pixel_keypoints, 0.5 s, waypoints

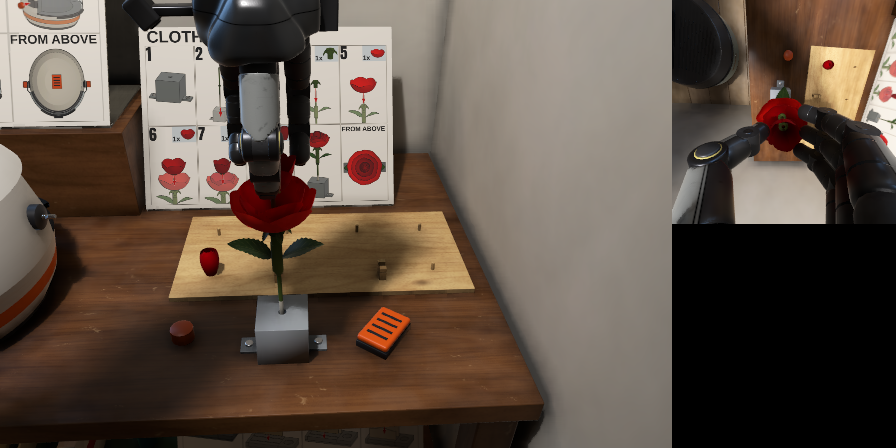R -65 -63 509, -2 80 60, -6 -60 80, 40, tips 0 -32 176, 30 26 177, 0 31 178, -30 25 178. Base. Camera 482, 1 -83 -55

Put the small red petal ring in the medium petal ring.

R423223510431429521433394497t500504499i500500500m500493498r500500500 B500500500
